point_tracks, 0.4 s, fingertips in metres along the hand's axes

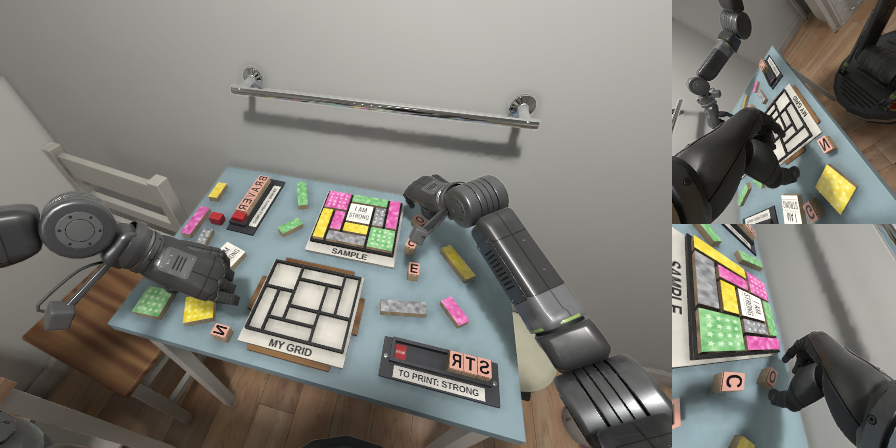R 193 -24 731, 20 40 89, -54 -71 44, 31, tips 15 15 124, 15 78 125, 6 43 74, -10 40 66, -22 39 59. L -203 118 536, 2 43 90, -97 -22 12, 34, tips 14 -13 124, 15 -80 125, 6 -43 74, -10 -40 66, -21 -39 60. Base. Camera 588, -2 -66 -75
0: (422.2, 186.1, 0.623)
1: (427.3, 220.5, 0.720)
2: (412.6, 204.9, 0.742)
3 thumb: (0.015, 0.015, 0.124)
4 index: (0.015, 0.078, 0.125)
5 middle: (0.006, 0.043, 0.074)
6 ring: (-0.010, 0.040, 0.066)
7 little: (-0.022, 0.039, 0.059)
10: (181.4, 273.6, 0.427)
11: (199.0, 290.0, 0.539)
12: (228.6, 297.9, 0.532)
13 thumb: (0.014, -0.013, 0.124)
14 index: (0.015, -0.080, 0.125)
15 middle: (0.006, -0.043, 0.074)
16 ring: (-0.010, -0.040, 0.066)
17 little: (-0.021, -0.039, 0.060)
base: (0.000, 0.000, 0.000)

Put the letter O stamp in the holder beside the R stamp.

0: (414.9, 188.9, 0.655)
1: (425.4, 225.4, 0.740)
2: (412.2, 213.0, 0.767)
3 thumb: (0.015, 0.018, 0.124)
4 index: (0.015, 0.075, 0.125)
5 middle: (0.006, 0.043, 0.075)
6 ring: (-0.010, 0.041, 0.066)
7 little: (-0.021, 0.039, 0.060)
10: (181.3, 273.2, 0.428)
11: (198.8, 289.7, 0.540)
12: (228.6, 297.7, 0.533)
17 little: (-0.021, -0.039, 0.059)
